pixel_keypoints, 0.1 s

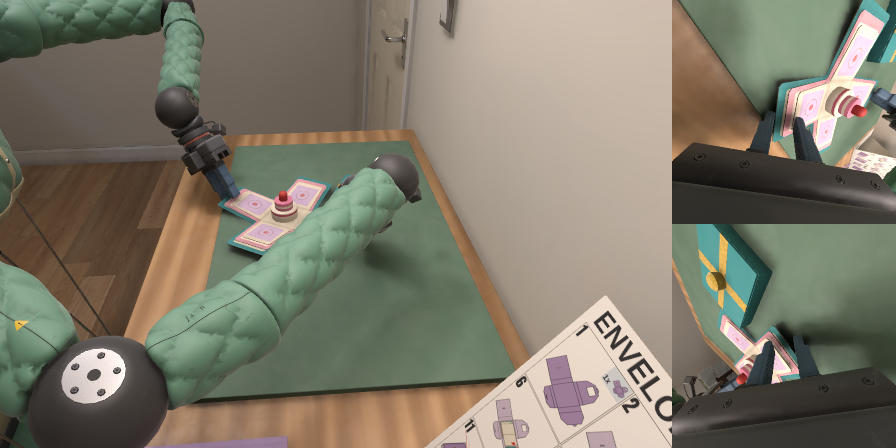R 22 -4 937, -33 32 89, 42 89 -17, 28. L -236 -66 1026, 47 85 23, 70 -20 -69, 27. Base. Camera 586, 0 -81 -59

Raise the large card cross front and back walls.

R530459500502477500512509500 L366381495
